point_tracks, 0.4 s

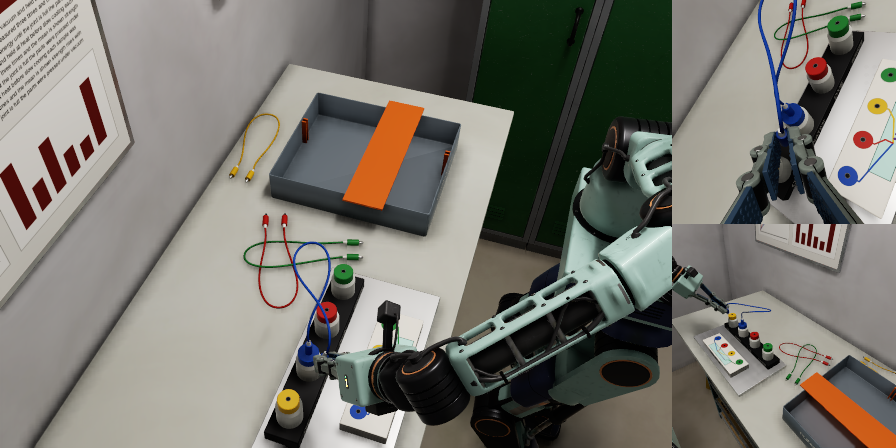R -10 210 1061, -43 8 90, 89 -12 44, 11. Base. Camera 1105, 0 -67 -74
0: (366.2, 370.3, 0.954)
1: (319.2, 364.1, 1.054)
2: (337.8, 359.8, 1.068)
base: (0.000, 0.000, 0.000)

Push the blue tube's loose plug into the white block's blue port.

0: (397.8, 413.1, 0.978)
1: (356.8, 398.1, 1.086)
2: (367.7, 392.1, 1.093)
